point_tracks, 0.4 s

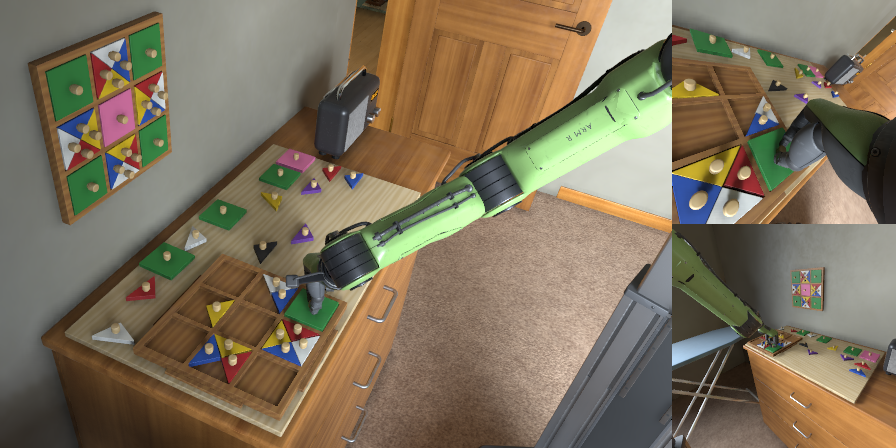R -41 140 1044, -12 78 62, -21 -63 75, 2, tips 15 34 125, 15 60 126, 7 44 71, -10 40 64. Base. Camera 802, 11 -78 -61
0: (318.9, 251.1, 0.970)
1: (313.1, 305.6, 1.036)
2: (310.9, 296.5, 1.052)
3: (0.015, 0.034, 0.125)
4: (0.015, 0.060, 0.126)
5: (0.007, 0.044, 0.071)
6: (-0.010, 0.040, 0.064)
base: (0.000, 0.000, 0.000)

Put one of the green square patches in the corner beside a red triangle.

0: (319.0, 252.4, 0.971)
1: (313.1, 306.3, 1.038)
2: (311.1, 298.2, 1.053)
3: (0.015, 0.037, 0.124)
4: (0.016, 0.057, 0.125)
5: (0.007, 0.043, 0.072)
